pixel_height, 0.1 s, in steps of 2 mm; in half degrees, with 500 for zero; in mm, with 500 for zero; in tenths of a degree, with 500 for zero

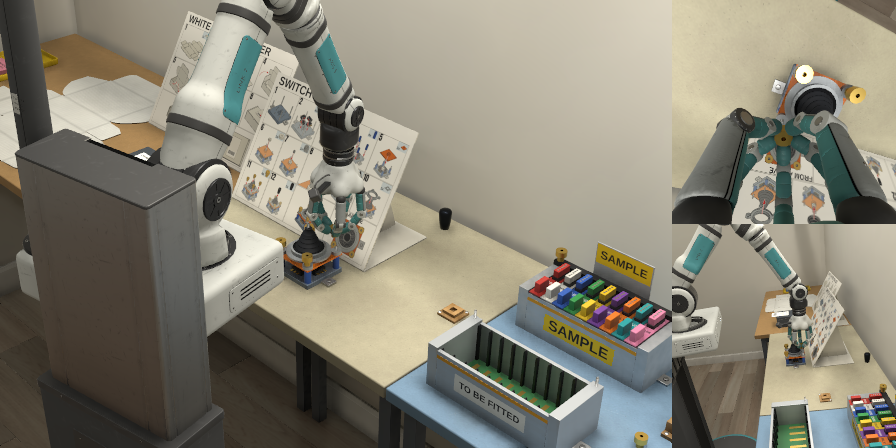R 0 1124 1843, -4 100 -1, -18 0 98, 18, tips 0 -18 143, 15 -5 143, 9 13 143, -10 13 143, -16 -5 143. Base. Camera 2034, 0 52 86, 100 0 0

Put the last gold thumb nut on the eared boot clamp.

R335231448500491500485t500503498i494503497m497495497r503496498l507502496 B500500500
